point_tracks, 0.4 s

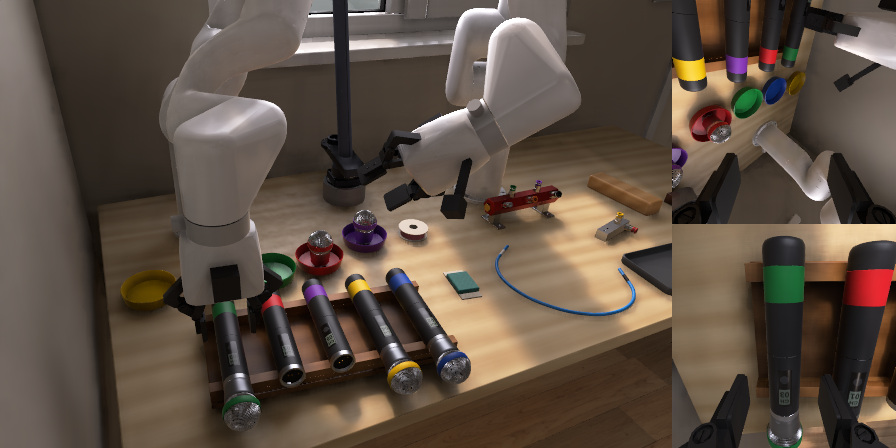R -147 130 704, -4 83 55, 96 -12 26, 58. L 71 -57 762, -82 45 34, -54 -43 -72, 72. Camera 585, 4 -85 -52
0: (219.4, 247.3, 0.638)
1: (197.3, 323.4, 0.694)
2: (255.1, 313.6, 0.714)
10: (456.8, 143.1, 0.721)
11: (367.7, 168.5, 0.729)
12: (397.0, 198.9, 0.795)

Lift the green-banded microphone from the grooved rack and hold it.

0: (222.0, 265.0, 0.652)
1: (199.3, 338.1, 0.708)
2: (256.0, 328.4, 0.729)
10: (456.5, 143.1, 0.721)
11: (367.4, 168.6, 0.729)
12: (396.8, 199.0, 0.795)
